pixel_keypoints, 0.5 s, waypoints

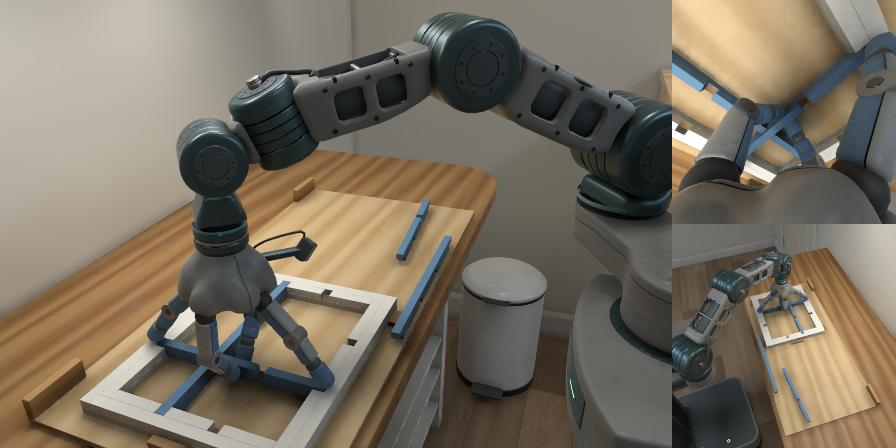R -121 169 705, 3 91 41, -40 38 -83, 5, tips 0 -12 156, 118 0 143, 0 12 157, -121 0 140. Camera 481, -3 -90 -43

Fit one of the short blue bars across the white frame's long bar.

R391585505406704501397719507t500528479i493500505m500459464r506500505
